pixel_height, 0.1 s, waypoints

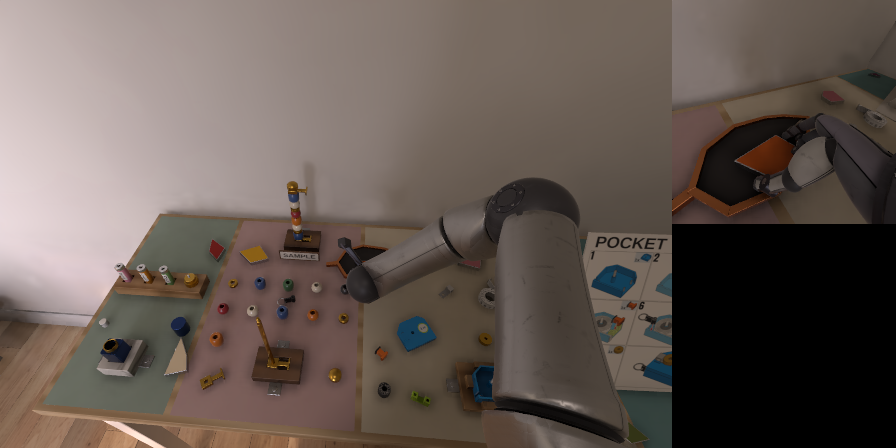R 90 636 471, -27 82 51, 92 6 40, 42, tips 13 2 105, 13 76 105, 5 37 60, -9 35 53. Base. Head -22 46. Camera 655, 0 72 70, 100 0 0

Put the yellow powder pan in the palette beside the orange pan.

R373268019500500500499t500500500i500499500m500499502r500500501 B500500500 E503500
